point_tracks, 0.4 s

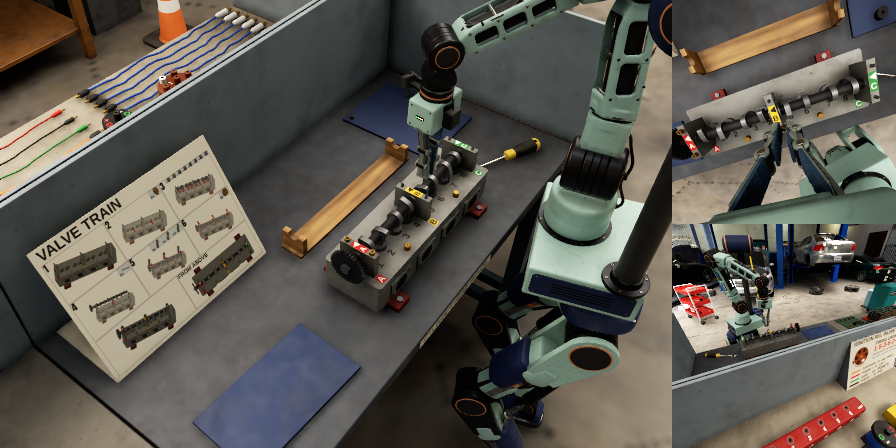R 187 -118 1404, 0 70 72, 65 -54 53, 9. Base. Camera 1140, 0 -70 -72
0: (431.8, 119.3, 1.318)
1: (421.4, 169.5, 1.396)
2: (429.7, 162.5, 1.412)
base: (0.000, 0.000, 0.000)

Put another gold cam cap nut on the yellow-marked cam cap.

0: (434.4, 134.3, 1.319)
1: (426.1, 183.1, 1.398)
2: (430.5, 177.6, 1.410)
